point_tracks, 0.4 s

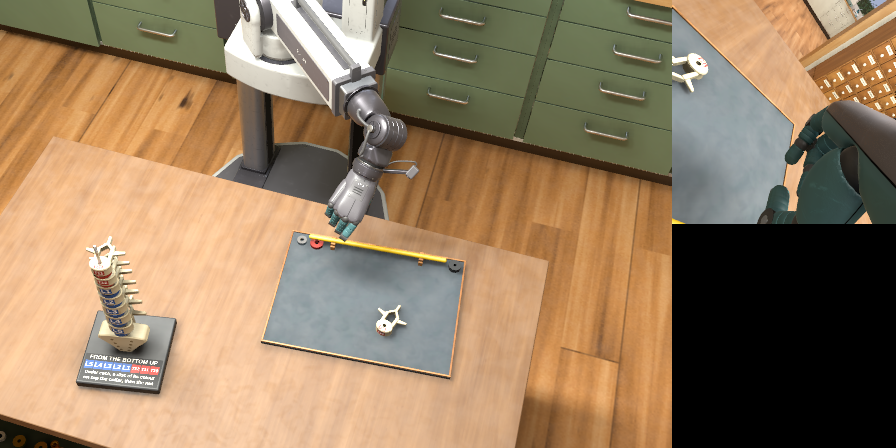R 21 11 1839, -26 54 80, -36 72 -60, 8, tips 17 28 104, 18 67 105, 6 36 87, -9 31 79, -19 32 71. Base. Camera 1615, 3 -60 -80
0: (360.9, 196.2, 1.742)
1: (347.3, 223.3, 1.847)
2: (342.6, 233.0, 1.830)
3: (0.017, 0.028, 0.104)
4: (0.018, 0.067, 0.105)
5: (0.006, 0.036, 0.087)
6: (-0.009, 0.031, 0.079)
7: (-0.019, 0.032, 0.071)
base: (0.000, 0.000, 0.000)

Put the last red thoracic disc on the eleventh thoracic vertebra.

0: (387.5, 207.8, 1.810)
1: (371.1, 232.1, 1.915)
2: (368.0, 242.1, 1.898)
4: (0.018, 0.067, 0.106)
6: (-0.009, 0.031, 0.078)
7: (-0.018, 0.032, 0.071)
